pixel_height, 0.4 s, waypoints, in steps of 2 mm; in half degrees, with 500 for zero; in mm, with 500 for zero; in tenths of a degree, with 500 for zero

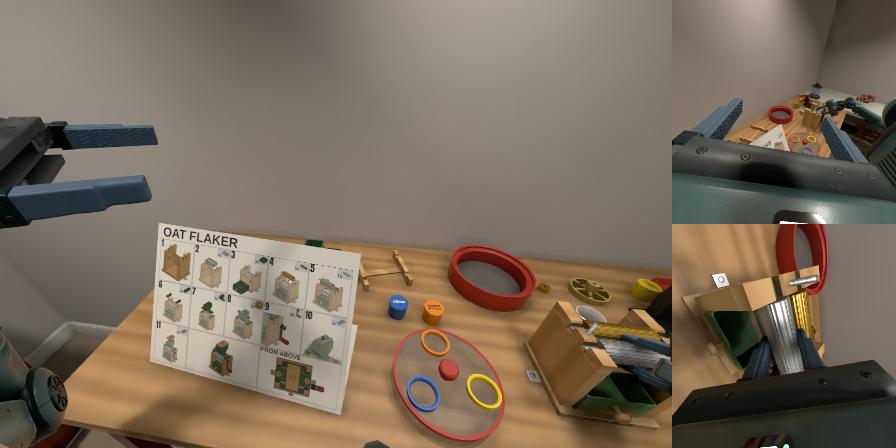R 494 415 232, 12 63 76, 8 -77 63, 35. L -190 84 239, 90 7 44, 43 12 -90, 110. Base. Camera 1436, 0 56 83, 100 0 0

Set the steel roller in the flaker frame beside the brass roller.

R633354510499500500515 L137157676 B500500500
